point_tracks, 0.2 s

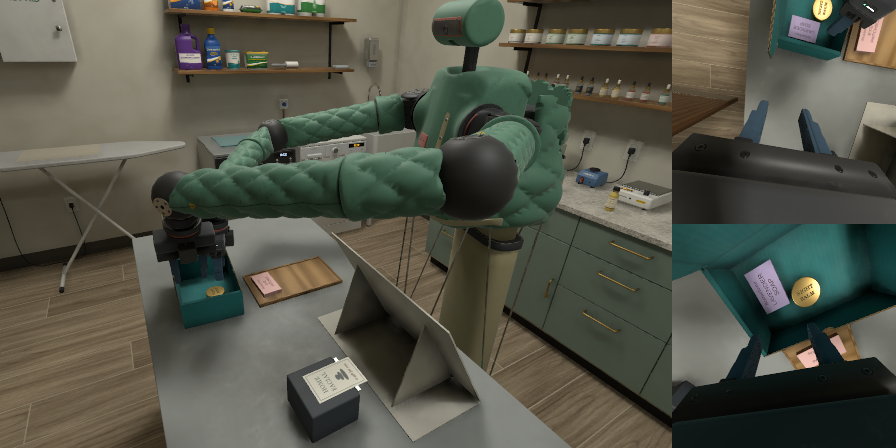R -324 126 1063, -3 90 43, -20 -43 88, 62. L -313 108 819, -13 77 63, 91 -16 38, 43. Base. Camera 715, 3 -90 -44
0: (214.5, 229.7, 1.011)
1: (218.2, 276.1, 1.027)
2: (220.1, 260.4, 1.099)
10: (182.9, 231.1, 0.744)
11: (204.9, 270.2, 0.831)
12: (174.2, 276.4, 0.807)
base: (0.000, 0.000, 0.000)

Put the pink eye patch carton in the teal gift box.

0: (229.8, 228.3, 1.034)
1: (230.7, 273.8, 1.049)
2: (236.7, 258.4, 1.123)
10: (183.0, 231.3, 0.744)
11: (204.9, 270.3, 0.831)
12: (174.2, 276.5, 0.807)
